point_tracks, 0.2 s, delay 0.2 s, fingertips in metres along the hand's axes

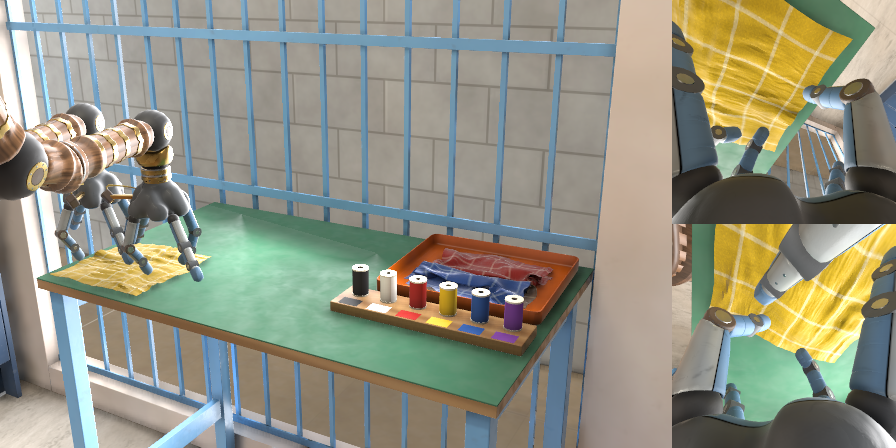R -360 80 1632, 2 94 33, 78 -22 59, 60, tips 0 -40 178, 141 0 162, 0 40 178, -141 0 162. L -524 52 1726, 2 94 34, -76 23 -60, 79, tips 0 49 178, 143 0 161, 0 -49 178, -144 0 159. Base. Camera 618, -2 -94 -33
0: (158.6, 206.8, 1.593)
1: (146.7, 265.7, 1.609)
2: (181.2, 256.1, 1.656)
3 thumb: (0.000, -0.040, 0.178)
4 index: (0.141, 0.000, 0.162)
5 middle: (0.000, 0.040, 0.178)
6 ring: (-0.141, 0.000, 0.162)
10: (93.1, 195.0, 1.685)
11: (78.7, 251.9, 1.696)
12: (120.6, 240.8, 1.755)
13 thumb: (0.000, 0.049, 0.178)
14 index: (0.143, 0.000, 0.161)
15 middle: (0.000, -0.049, 0.178)
16 ring: (-0.144, 0.000, 0.159)
base: (0.000, 0.000, 0.000)

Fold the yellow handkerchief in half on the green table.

0: (158.7, 206.3, 1.593)
1: (147.8, 264.9, 1.611)
2: (180.6, 255.8, 1.655)
3 thumb: (0.000, -0.037, 0.178)
4 index: (0.145, 0.000, 0.159)
5 middle: (0.000, 0.037, 0.177)
6 ring: (-0.145, 0.000, 0.158)
10: (93.2, 194.7, 1.688)
11: (81.8, 250.7, 1.703)
12: (117.9, 241.2, 1.754)
13 thumb: (0.000, 0.042, 0.179)
14 index: (0.146, 0.000, 0.157)
15 middle: (0.000, -0.042, 0.178)
16 ring: (-0.146, 0.000, 0.157)
